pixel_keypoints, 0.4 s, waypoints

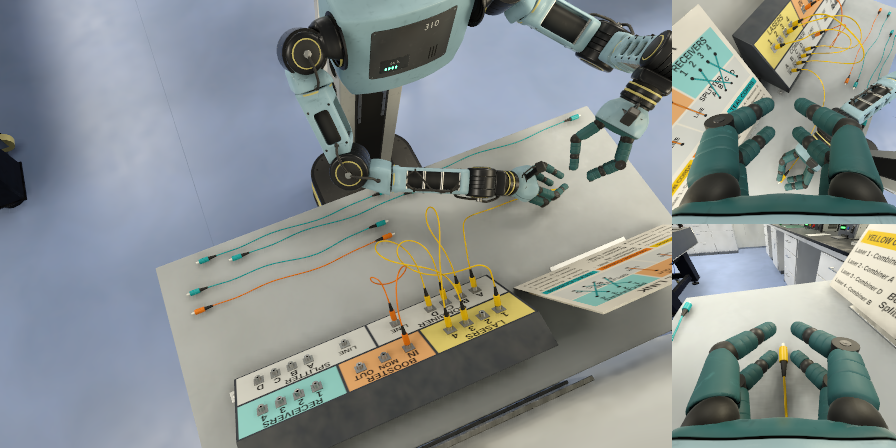R 544 -97 1143, 95 0 32, 14 91 -39, 14, tips 19 -15 131, 19 15 131, -19 15 131, -19 -15 131. L 472 -107 874, -42 79 44, -78 -56 26, 20, tips 19 18 131, 19 -18 131, -19 -18 131, -19 18 131. Base. Camera 1075, -3 -39 -92

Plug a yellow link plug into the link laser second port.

R675445515713439515716452517t500500500i500500500m500500500r500500500 L790330500737408499753422501m500500500r500500500 B500500500
